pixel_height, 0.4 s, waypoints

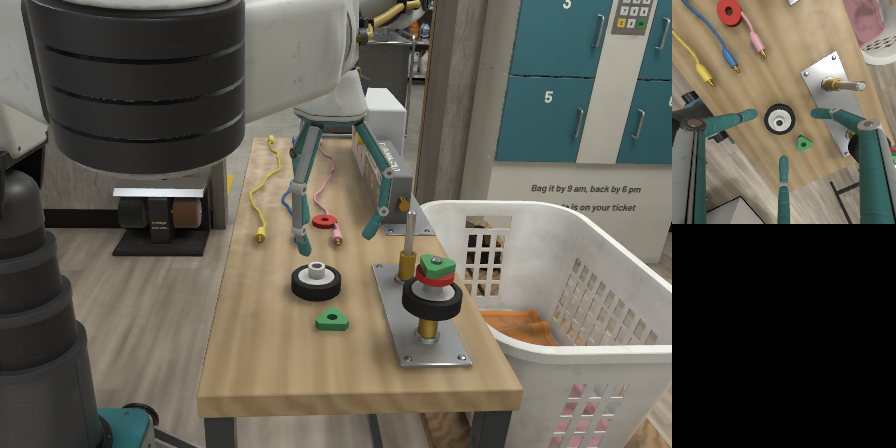R 0 292 637, 0 100 0, 56 0 -83, 92, tips 0 -52 199, 46 26 199, -46 26 199. Camera 379, 2 41 91, 100 -4 0

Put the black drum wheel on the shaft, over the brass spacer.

R316250058500500501499t500501500i501500500m500500500
